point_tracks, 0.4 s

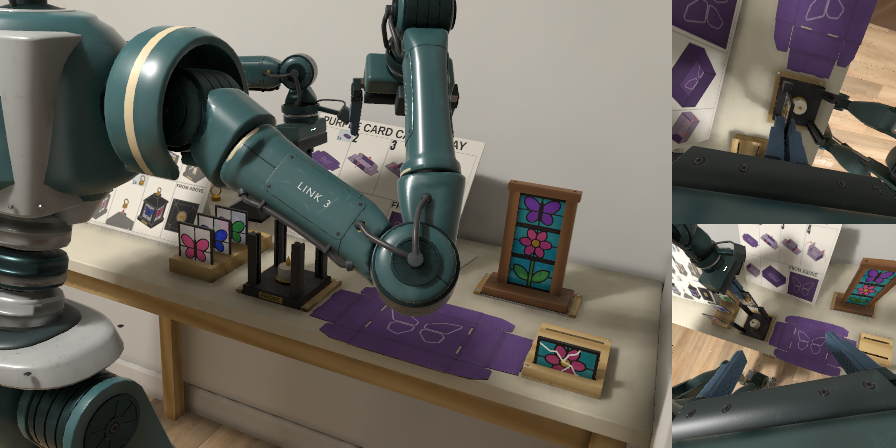R 87 -138 922, -6 50 87, 100 4 5, 110. L -59 -72 1210, 4 95 30, -45 28 -85, 3. Base. Camera 1352, 5 -94 -35
0: (409.7, 66.4, 0.818)
1: (350.7, 123.9, 0.919)
2: (441.3, 128.1, 0.925)
10: (300.3, 120.5, 1.175)
11: (300.6, 186.2, 1.201)
12: (306.7, 183.3, 1.220)
base: (0.000, 0.000, 0.000)

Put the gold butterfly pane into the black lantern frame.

0: (409.8, 66.5, 0.818)
1: (350.8, 123.9, 0.919)
2: (441.4, 128.2, 0.925)
10: (300.3, 124.3, 1.177)
11: (300.9, 189.6, 1.204)
12: (306.2, 187.1, 1.221)
